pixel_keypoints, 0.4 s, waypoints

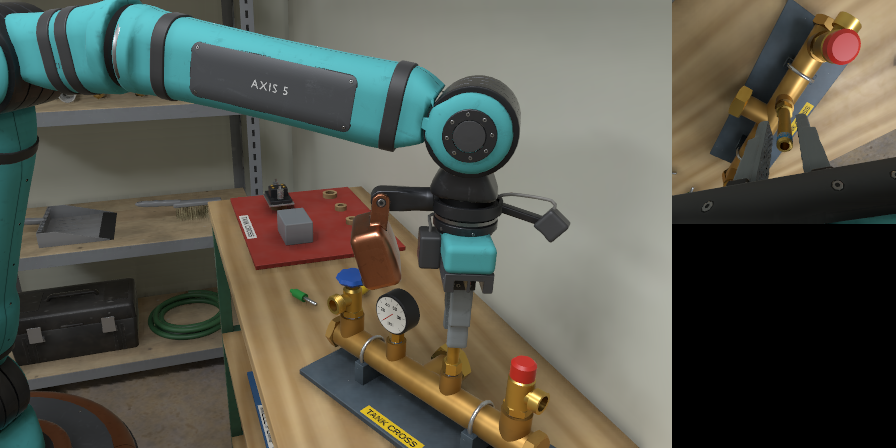R 131 113 634, 0 92 38, -7 38 -92, 26. Camera 494, 0 -92 -39

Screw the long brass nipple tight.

R627502500600640490636664511
